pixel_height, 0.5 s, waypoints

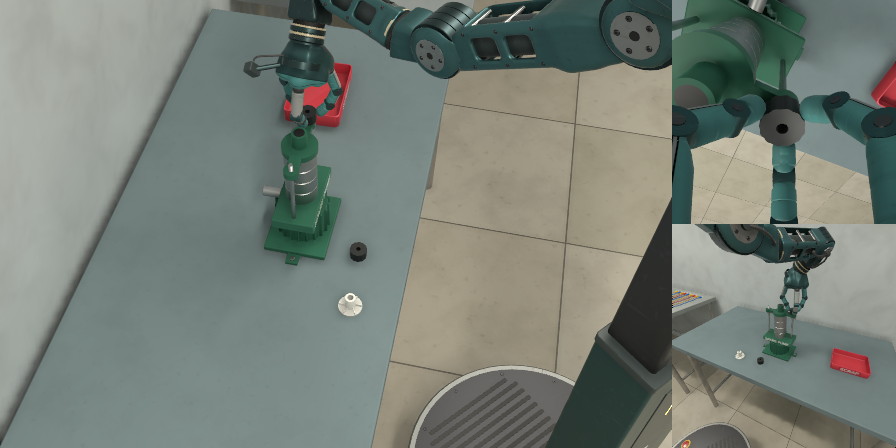R -52 1108 1103, 0 100 0, 28 0 96, 30, tips 0 -24 151, 19 11 152, -21 12 152. Base. Camera 1363, 0 79 61, 100 0 0

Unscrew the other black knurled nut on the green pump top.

R306111255500621499509t500496500i506503500m496502500 B500500500
